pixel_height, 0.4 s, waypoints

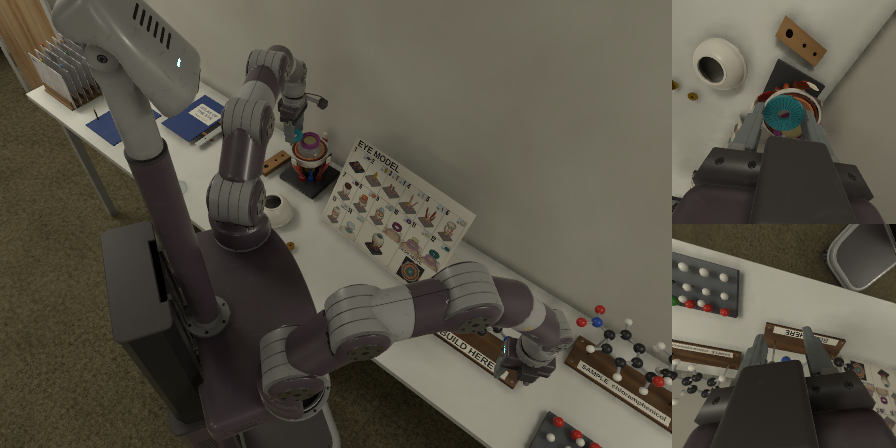R 424 1044 388, 1 100 0, -97 0 24, 52. L -90 1070 1160, -2 100 -1, 37 2 93, 54. Base. Camera 1275, 3 80 60, 100 -4 0

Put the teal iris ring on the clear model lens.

R511373231500500500500 L302130204500497499492 B500500499
